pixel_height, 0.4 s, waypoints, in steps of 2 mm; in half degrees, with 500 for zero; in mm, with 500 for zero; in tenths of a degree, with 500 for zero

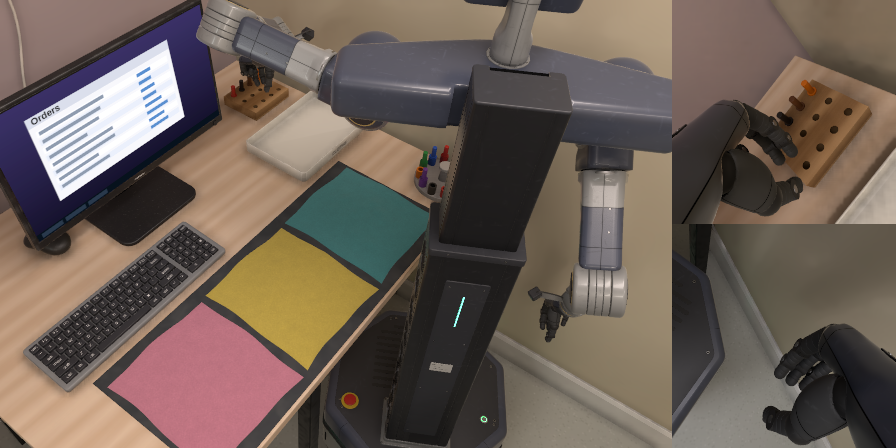R 588 1340 855, -4 96 -29, 12 30 95, 30, tips 15 24 125, 21 69 125, 4 69 125, -12 70 122, -28 72 109. L -153 1004 1392, 0 100 0, 54 0 -84, 19, tips 15 -30 124, 24 -64 126, 6 -64 126, -10 -40 66, -21 -40 59. Base. Camera 1843, 3 74 67, 100 -4 0

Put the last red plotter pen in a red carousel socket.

R546330252500500500499t500500500i500500500m500500501r500501500l501500500 L232078405500498500501t500500500i500500500m500500500r500500500l500500500 B500500500
